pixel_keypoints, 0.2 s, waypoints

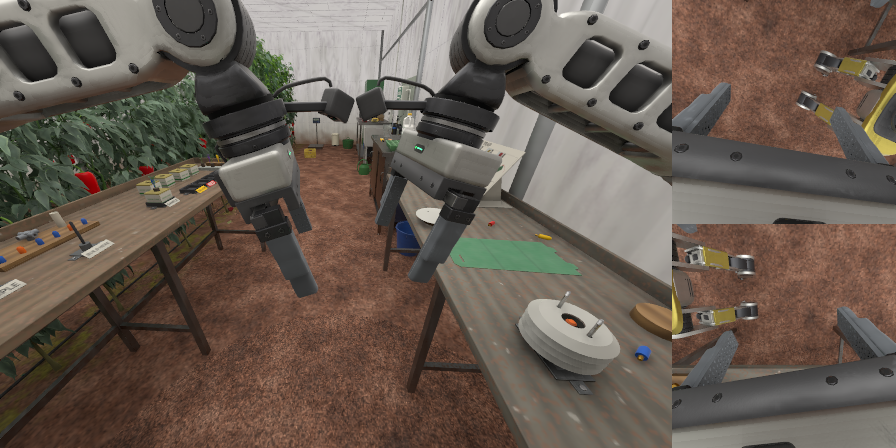R 80 19 281, -27 86 43, -14 -48 87, 110. L -39 28 266, 27 83 50, 14 48 -87, 110. Base. Camera 459, 0 -88 -48

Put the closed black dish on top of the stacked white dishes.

R607375498 L423384497 B440500500
